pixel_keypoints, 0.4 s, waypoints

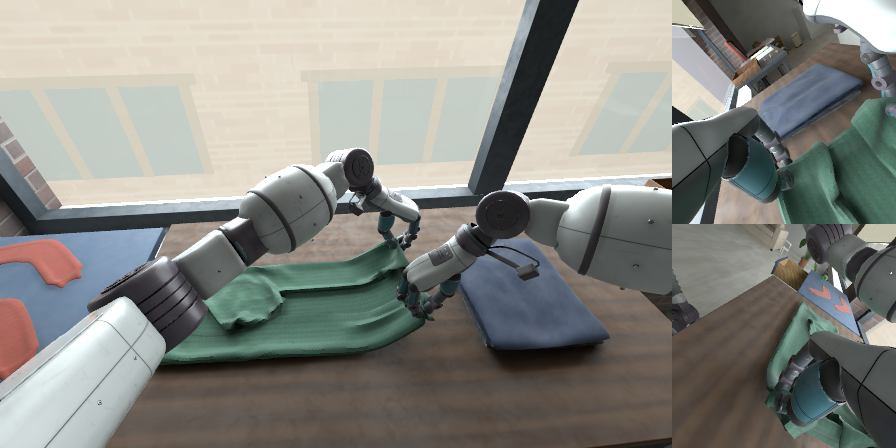R 186 175 664, 4 76 65, -100 9 -4, 0, tips 23 50 151, 30 71 154, 6 70 154. L 157 48 816, 5 76 65, -99 10 -4, 0, tips 24 -50 152, 31 -71 155, 6 -69 153. Base. Head -5 40. Camera 1474, 0 -77 -64

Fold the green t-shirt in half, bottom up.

R582537444576599451566601450t502522491i499483493m500492496 L550444456546505460554504459t501478491i498519492m500507497 B500500500
